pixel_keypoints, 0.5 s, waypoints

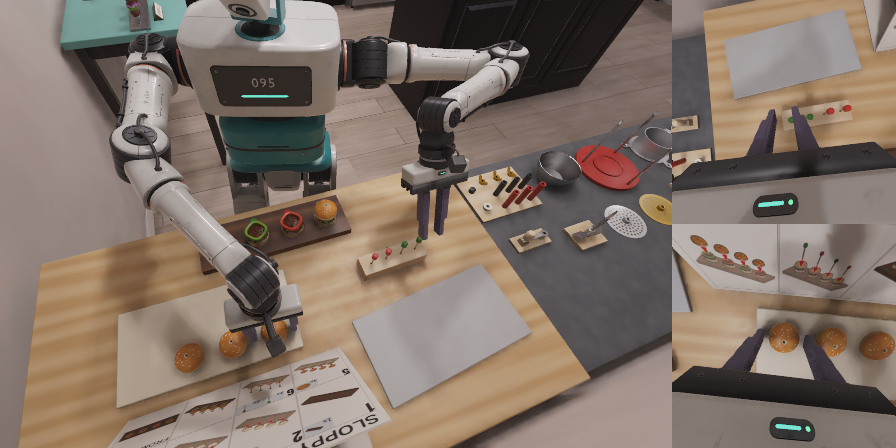R -133 226 692, -5 54 84, -96 20 -18, 74. L 216 15 737, 10 84 54, -94 25 -22, 29. Base. Camera 736, 5 -54 -84

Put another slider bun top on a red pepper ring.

R430629504453650500422662508 L596438500 B500500500
